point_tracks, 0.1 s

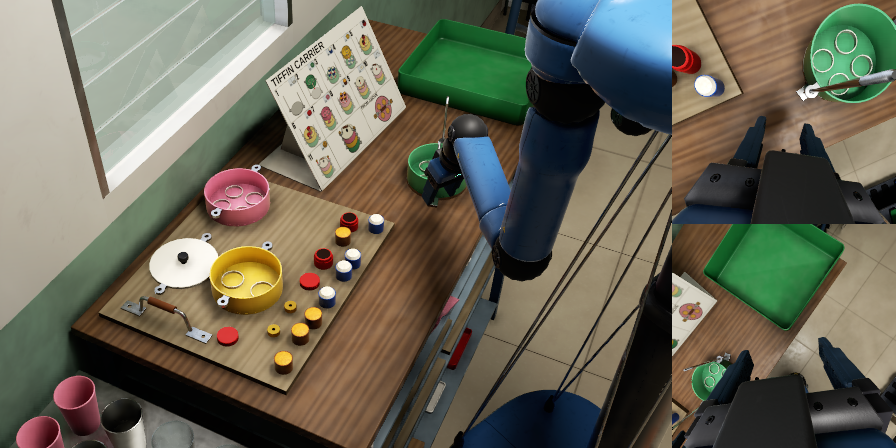R 510 -450 1916, -14 39 91, 95 -21 23, 94. L 230 -69 1801, -15 51 85, 87 -34 36, 50. Base. Camera 2122, 0 -73 -68
0: (569.4, 2.0, 1.806)
1: (527.9, 38.0, 1.902)
2: (570.4, 30.5, 1.929)
10: (452.6, 161.3, 1.699)
11: (450.6, 187.1, 1.813)
12: (424.8, 197.2, 1.788)
base: (0.000, 0.000, 0.000)

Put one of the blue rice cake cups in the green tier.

0: (569.2, 2.0, 1.807)
1: (527.7, 38.1, 1.903)
2: (570.2, 30.5, 1.929)
10: (430.7, 165.7, 1.686)
11: (427.0, 190.7, 1.801)
12: (402.8, 202.8, 1.771)
